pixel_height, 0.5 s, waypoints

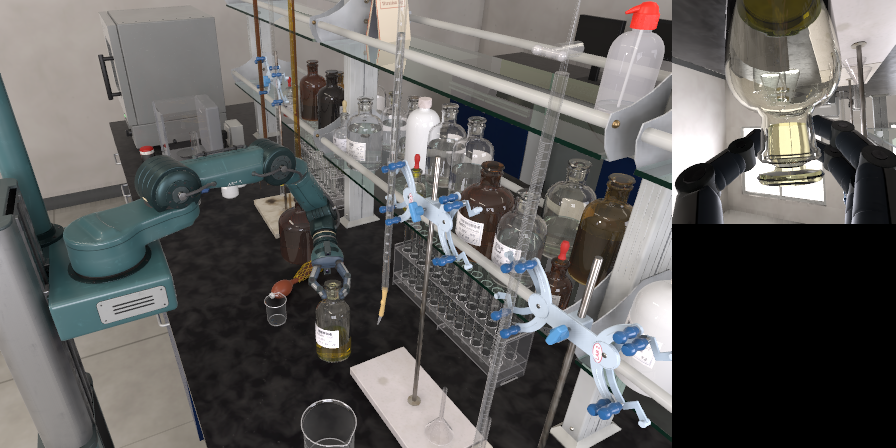R -17 730 933, 12 47 -87, 99 0 13, 27, tips 0 -19 121, 10 24 123, -10 20 123. Camera 917, -1 50 86, 100 1 0

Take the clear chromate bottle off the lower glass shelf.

R331293178500500500486t500531482i500470488m500474488
